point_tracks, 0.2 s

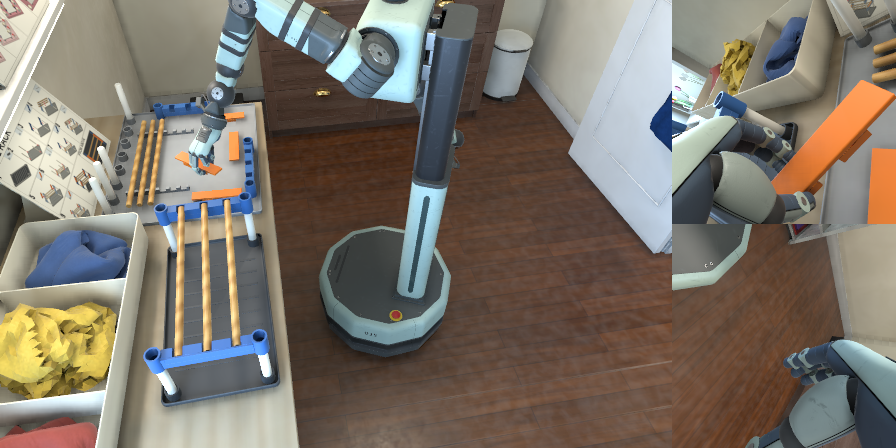R 381 -244 1977, 29 22 93, -96 7 28, 81, tips 13 -10 103, 18 89 104, 3 90 105, -11 90 102. L -351 -155 1343, 1 68 74, 52 -63 57, 25, tips 12 -19 104, 19 -57 105, 5 -57 105, -9 -36 46. Base. Camera 1854, 0 -67 -74
0: (427.9, 150.3, 1.865)
1: (444.3, 159.8, 1.963)
2: (418.5, 162.5, 1.991)
3: (0.013, -0.010, 0.103)
4: (0.018, 0.089, 0.104)
5: (0.003, 0.090, 0.105)
6: (-0.011, 0.090, 0.102)
10: (194.6, 128.9, 1.254)
11: (209.9, 160.7, 1.355)
12: (198.5, 170.2, 1.330)
13: (0.012, -0.019, 0.104)
14: (0.019, -0.057, 0.105)
15: (0.005, -0.057, 0.105)
16: (-0.009, -0.036, 0.046)
base: (0.000, 0.000, 0.000)

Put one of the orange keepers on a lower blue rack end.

10: (194.8, 131.7, 1.218)
11: (208.0, 165.7, 1.315)
12: (201.8, 172.8, 1.297)
13: (0.014, -0.046, 0.094)
14: (0.018, -0.043, 0.101)
15: (0.004, -0.042, 0.099)
